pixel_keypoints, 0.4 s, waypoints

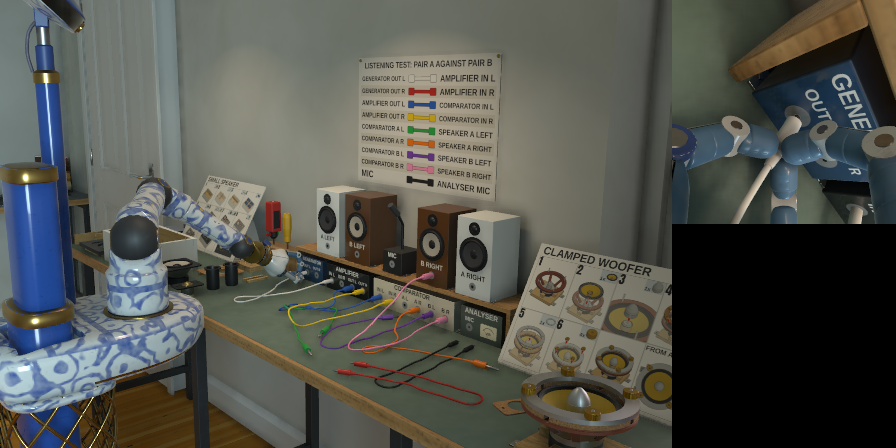R -116 160 2278, 68 37 64, 73 -32 -60, 6, tips 0 -13 133, 6 4 131, -12 7 133. Base. Camera 642, 0 -98 -20

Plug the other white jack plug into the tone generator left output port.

R440552503465571502468569504t500508495i496497497m512494491 B500500500
